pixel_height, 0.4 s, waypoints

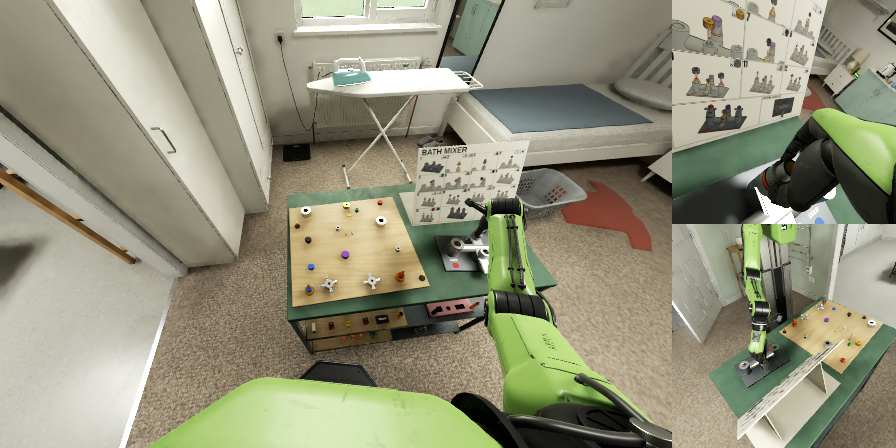R 509 639 457, 0 100 0, 78 0 62, 16, tips 15 26 124, 15 70 125, 7 44 70, -10 42 62. Base. Camera 734, 0 80 60, 100 0 0

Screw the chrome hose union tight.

R480229095500500500496t482505500i518495500m500500499r500500499
